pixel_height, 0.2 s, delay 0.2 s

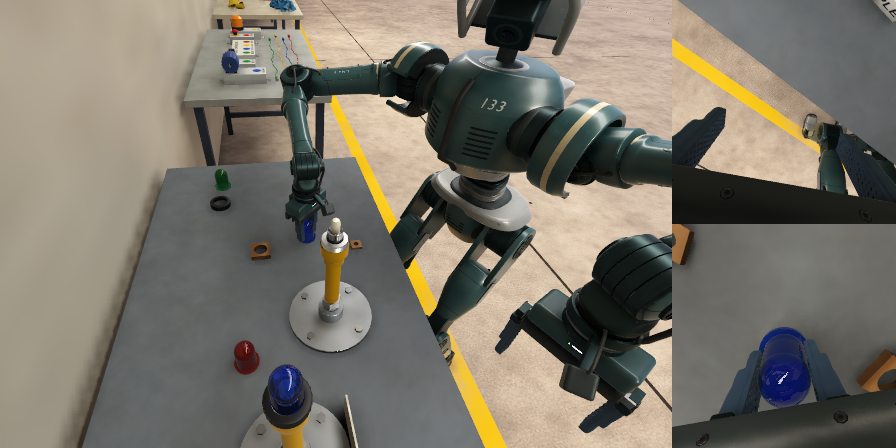R -52 646 696, 0 100 1, -58 1 -81, 39. L 291 439 203, 0 100 0, -57 0 82, 110. Base. Camera 684, 3 66 75, 100 -4 0

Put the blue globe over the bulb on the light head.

R306229042500500500494 B500500500
